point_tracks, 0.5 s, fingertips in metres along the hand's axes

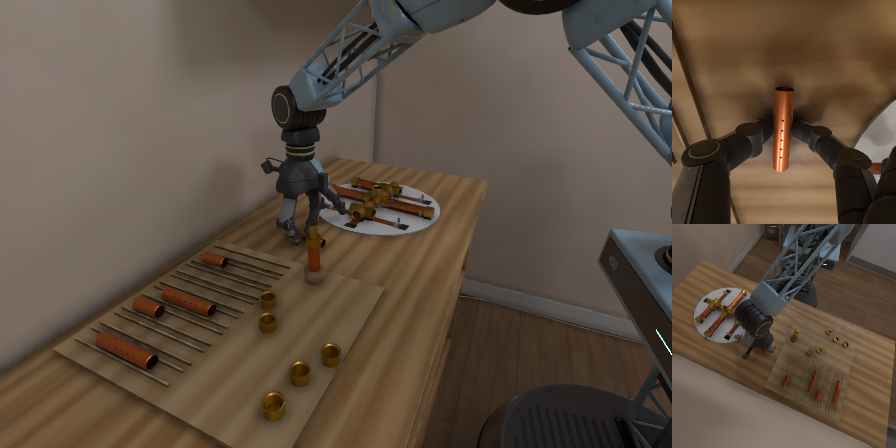R -76 17 850, -2 88 47, 54 -39 75, 19, tips 0 -24 176, 30 124 157, 0 18 178, -30 124 157. Base. Camera 437, 1 -88 -47
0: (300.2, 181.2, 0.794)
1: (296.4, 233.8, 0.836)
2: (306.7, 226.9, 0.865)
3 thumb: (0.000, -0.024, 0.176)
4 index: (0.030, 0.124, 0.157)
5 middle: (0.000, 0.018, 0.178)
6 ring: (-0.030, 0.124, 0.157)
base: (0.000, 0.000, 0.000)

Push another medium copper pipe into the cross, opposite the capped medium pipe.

0: (300.7, 173.6, 0.788)
1: (299.4, 225.4, 0.836)
2: (305.1, 221.7, 0.852)
3 thumb: (0.000, -0.014, 0.172)
4 index: (0.030, 0.111, 0.168)
5 middle: (0.000, 0.004, 0.172)
6 ring: (-0.030, 0.112, 0.166)
